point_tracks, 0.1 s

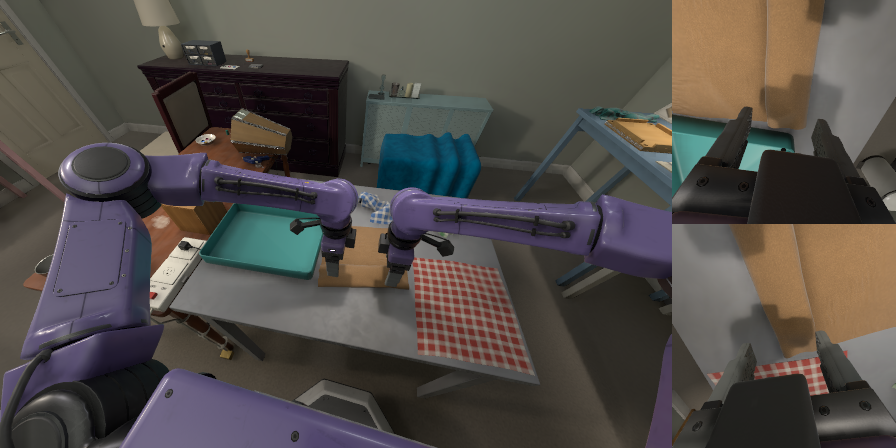R 143 113 575, 0 66 75, 18 -74 65, 71. L -1 92 592, 0 67 74, -17 73 -66, 71. Base. Camera 590, 0 -66 -75
0: (401.2, 238.4, 0.485)
1: (390.4, 283.1, 0.545)
2: (391.0, 252.3, 0.605)
10: (334.9, 228.5, 0.503)
11: (331.6, 273.2, 0.562)
12: (337.7, 244.2, 0.622)
base: (0.000, 0.000, 0.000)

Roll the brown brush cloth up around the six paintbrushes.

0: (396.9, 241.0, 0.504)
1: (388.0, 285.5, 0.561)
2: (387.0, 253.4, 0.626)
10: (337.9, 234.8, 0.517)
11: (335.1, 278.9, 0.574)
12: (339.5, 248.0, 0.638)
